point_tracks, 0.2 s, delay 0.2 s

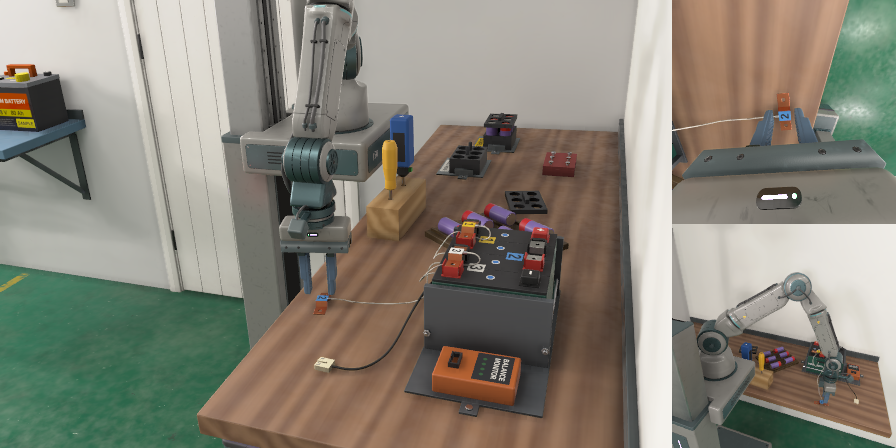R -27 105 1116, 6 92 40, -99 -1 17, 30. Base. Camera 583, -6 -91 -40
0: (313.9, 220.0, 1.068)
1: (333.4, 285.2, 1.112)
2: (304.6, 284.5, 1.120)
base: (0.000, 0.000, 0.000)

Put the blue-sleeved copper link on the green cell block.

0: (314.3, 223.0, 1.070)
1: (333.7, 288.1, 1.114)
2: (304.9, 287.2, 1.122)
